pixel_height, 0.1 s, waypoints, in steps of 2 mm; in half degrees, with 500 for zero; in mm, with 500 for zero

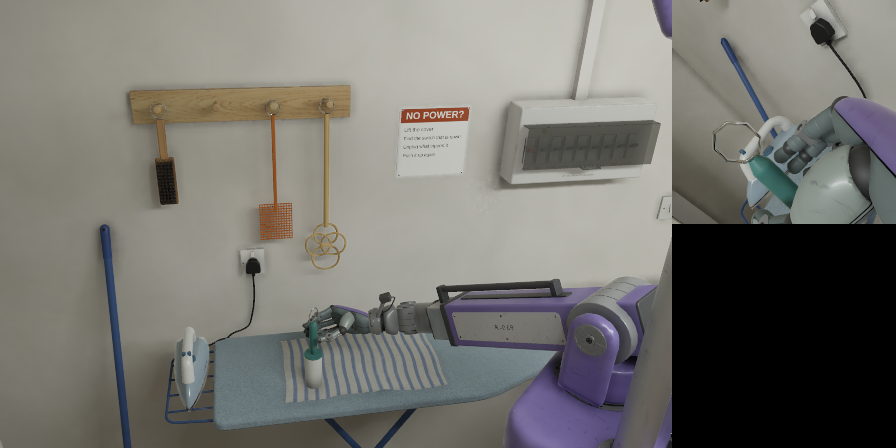R -38 843 1175, -79 20 -58, -59 0 81, 43, tips 15 18 122, 21 76 123, 4 76 123, -12 77 120, -28 78 107. Camera 1765, 1 43 90, 100 -1 0

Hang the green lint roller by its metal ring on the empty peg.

R313331461500500500498t500501500i500499500m500499500r500499500l500498500
